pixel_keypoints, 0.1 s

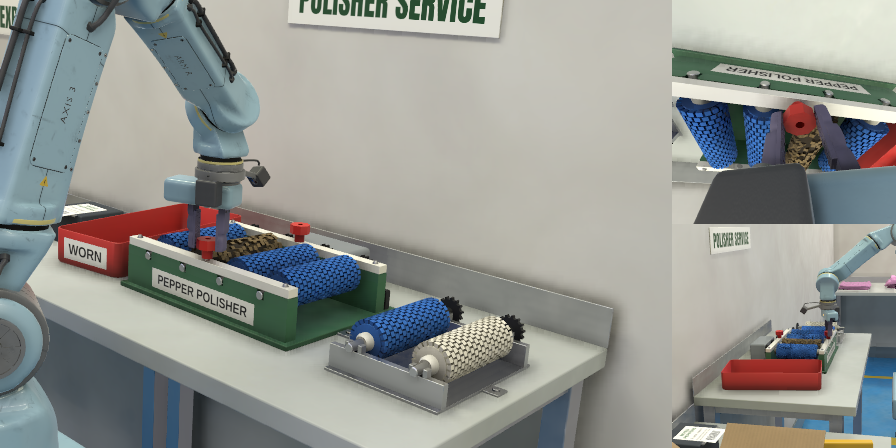R -168 26 1204, -7 97 23, -94 -14 30, 30. Camera 404, 7 -97 -22

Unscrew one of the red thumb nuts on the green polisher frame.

R387401503390525509375524497
